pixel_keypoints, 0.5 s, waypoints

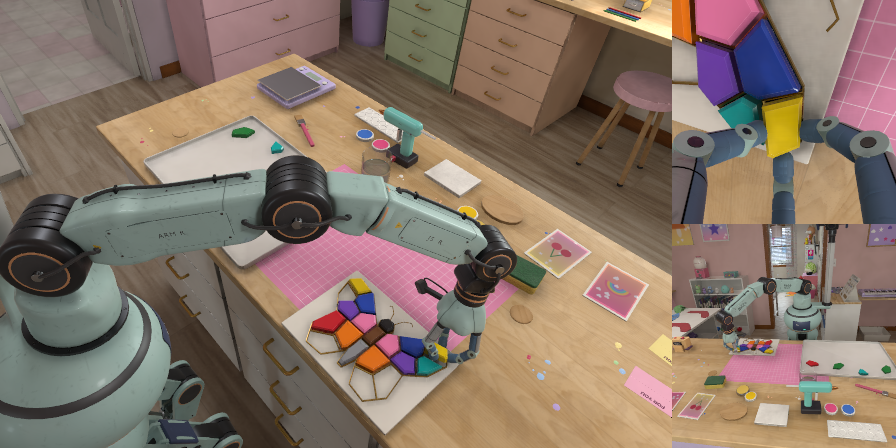R 215 255 962, -18 82 54, 90 -8 42, 24, tips 0 -22 146, 20 11 146, -14 7 144. Base. Camera 891, 2 -70 -71

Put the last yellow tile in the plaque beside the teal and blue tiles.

R628620493594690489621681498t500489500i510506500m488507502 B500500500
